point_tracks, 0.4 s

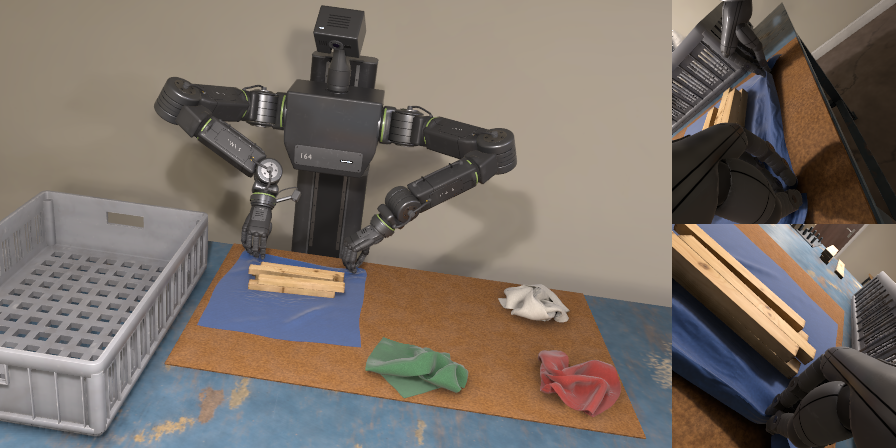R -186 74 1691, -10 91 41, -12 40 -91, 0, tips 13 36 104, 18 43 106, 4 41 106, -10 38 102, -23 40 91. L 46 106 1700, -10 91 41, 98 1 22, 0, tips 14 -36 103, 17 -54 104, 3 -41 104, -10 -45 102, -23 -47 91. Base. Camera 807, 10 -90 -41
0: (262.6, 208.6, 1.642)
1: (260.8, 251.0, 1.700)
2: (259.1, 254.6, 1.682)
3: (0.013, 0.036, 0.104)
4: (0.018, 0.043, 0.106)
5: (0.004, 0.041, 0.106)
6: (-0.010, 0.038, 0.102)
7: (-0.023, 0.040, 0.091)
10: (359.0, 221.7, 1.651)
11: (357.3, 265.4, 1.702)
12: (349.5, 265.4, 1.698)
13: (0.014, -0.036, 0.103)
14: (0.017, -0.054, 0.104)
15: (0.003, -0.041, 0.104)
16: (-0.010, -0.045, 0.102)
17: (-0.023, -0.047, 0.091)
base: (0.000, 0.000, 0.000)

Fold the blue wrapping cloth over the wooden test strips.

0: (262.5, 208.7, 1.642)
1: (260.8, 251.2, 1.700)
2: (259.0, 254.7, 1.682)
3: (0.019, 0.074, 0.079)
4: (0.015, 0.019, 0.092)
5: (0.004, 0.029, 0.099)
7: (-0.023, 0.040, 0.092)
10: (357.8, 222.3, 1.652)
11: (356.2, 265.9, 1.703)
12: (348.4, 265.9, 1.699)
13: (0.013, -0.043, 0.100)
15: (0.004, -0.039, 0.104)
16: (-0.011, -0.045, 0.102)
